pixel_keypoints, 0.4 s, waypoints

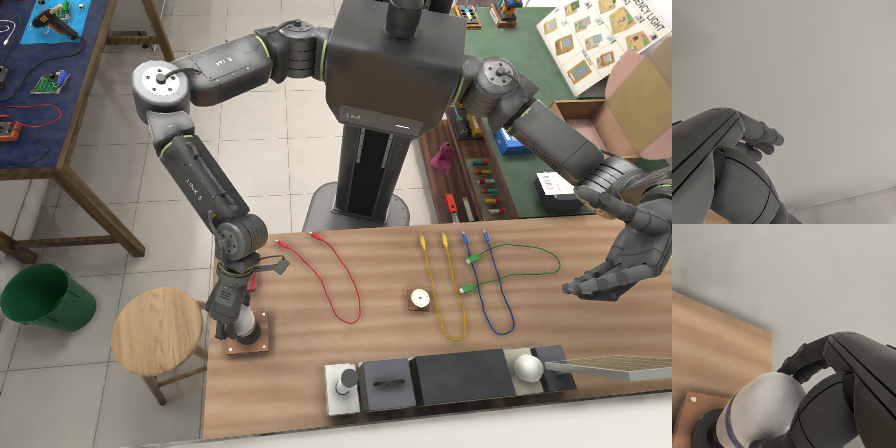R -196 188 751, -6 48 87, -37 81 -47, 51, tips 13 8 104, 20 72 106, 5 72 105, -8 34 52, -18 34 47. L 261 17 389, -99 -13 -11, 12 -98 16, 81, tips 13 10 103, 18 -89 104, 3 -89 105, -11 -90 102, -24 -88 86. Base. Camera 898, 6 -48 -88

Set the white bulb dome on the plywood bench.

R390611498404617495400659503t501513499i500495500m500494499r500500497l500500499 L848545500 B500500500
